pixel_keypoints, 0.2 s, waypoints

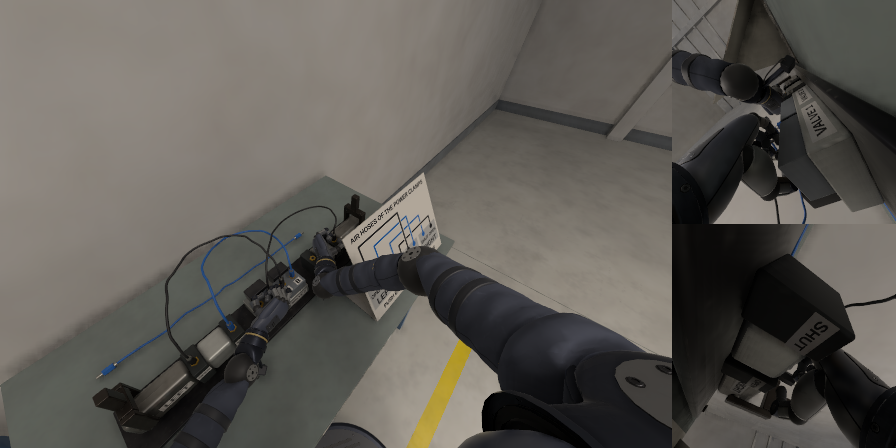R 0 40 870, 59 -50 63, -80 -46 39, 16, tips 17 25 106, 17 69 108, 6 44 74, -10 41 65, -21 39 58. L -196 188 720, -42 -59 69, -90 36 -24, 16, tips 17 -25 106, 17 -69 108, 6 -44 74, -10 -40 66, -22 -40 58. Base. Camera 746, 0 -70 -71

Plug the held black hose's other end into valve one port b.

R477545499504520497494511502t500500499i500500500m500500500r500499501l500500501 L443647500425599499439589502t500500500i500500500m499500499r500500500l500500501 B500500499
